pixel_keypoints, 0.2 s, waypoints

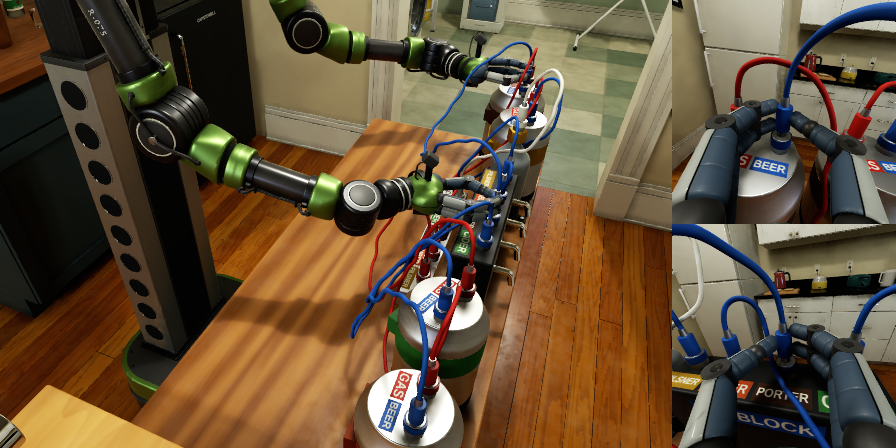R 270 -41 902, 98 12 -16, -20 61 -77, 11, tips 0 -14 142, 12 14 146, -12 14 146. L 446 -354 1231, 96 16 -21, -27 60 -76, 10, tips 0 13 142, 12 -14 146, -12 -14 146. Base. Camera 747, 0 -78 -63

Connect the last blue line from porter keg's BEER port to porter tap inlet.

R585453503653461499654471508t500525487i500477489m500477488 L635271501686282505686277499t500474486i500524489m500524489 B500500500
